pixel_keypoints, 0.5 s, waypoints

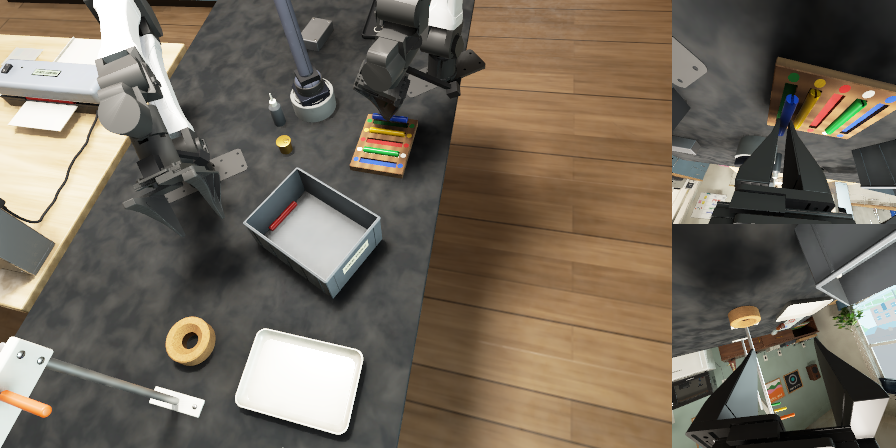R -231 -4 737, 40 92 6, 91 -39 -12, 75. L 112 -233 911, -25 36 90, -29 85 -43, 11. Camera 730, -15 -49 -86

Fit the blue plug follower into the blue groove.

R335398500 L562309447541374456544360453
